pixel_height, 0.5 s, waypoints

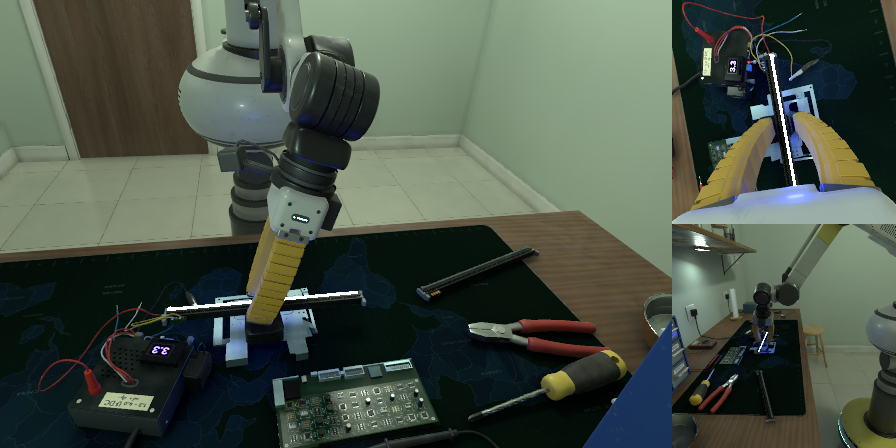R -76 359 369, -31 94 -17, -19 12 98, 30. Camera 395, 3 54 84, 100 -5 0

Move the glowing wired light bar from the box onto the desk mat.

R257304036501500500470
